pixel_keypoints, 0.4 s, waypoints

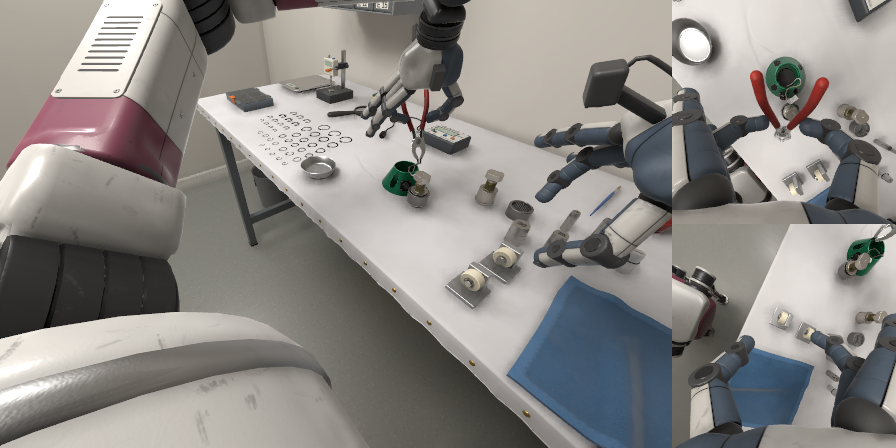R 227 -5 293, -26 42 87, 38 -78 49, 66, tips 0 -45 145, 23 102 129, 0 39 147, -23 102 129. L 152 -193 527, 5 49 87, 100 -5 -3, 31, tips 0 26 129, 23 -94 137, 0 -23 131, -23 -88 139. Camera 385, 0 -75 -66

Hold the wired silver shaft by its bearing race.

R857398587696516602720446556t500502500i500500500m500501500r500500500 L605252492601341498581340506t500498499i500500500m500504498r500500500
